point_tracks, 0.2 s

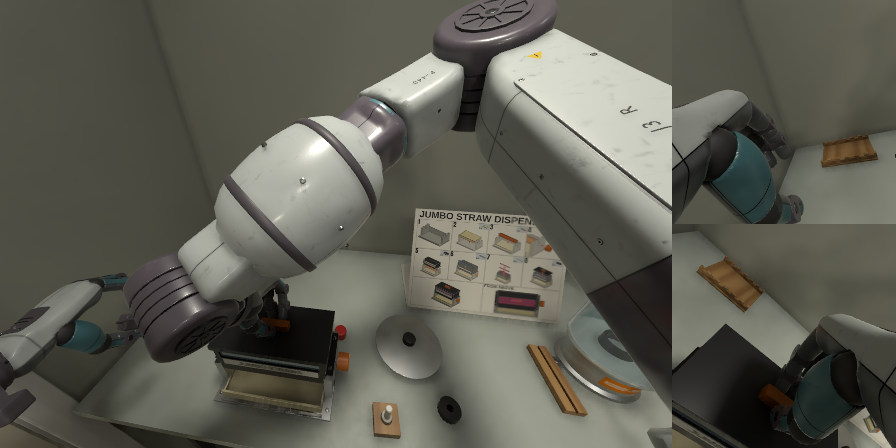R -131 197 456, 16 81 56, 11 -58 81, 15, tips 21 41 152, 29 76 155, 5 76 155. L -386 173 435, 16 40 90, 22 88 -42, 46, tips 21 -24 153, 30 -91 155, 6 -91 154. Base. Camera 588, 0 -84 -54
0: (248.3, 280.2, 0.389)
1: (267.6, 327.9, 0.442)
2: (273.4, 312.1, 0.470)
3: (0.021, 0.041, 0.152)
4: (0.029, 0.076, 0.155)
5: (0.005, 0.076, 0.155)
10: (57.5, 308.6, 0.327)
11: (133.8, 330.3, 0.421)
12: (139.0, 294.5, 0.450)
13: (0.021, -0.024, 0.153)
14: (0.030, -0.091, 0.155)
15: (0.006, -0.091, 0.154)
base: (0.000, 0.000, 0.000)

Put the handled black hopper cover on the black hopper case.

0: (245.1, 268.9, 0.371)
1: (264.5, 323.1, 0.419)
2: (272.9, 301.3, 0.457)
3: (0.021, 0.033, 0.153)
4: (0.029, 0.083, 0.155)
5: (0.005, 0.083, 0.155)
10: (57.4, 308.6, 0.327)
11: (133.7, 330.4, 0.421)
12: (139.0, 294.4, 0.449)
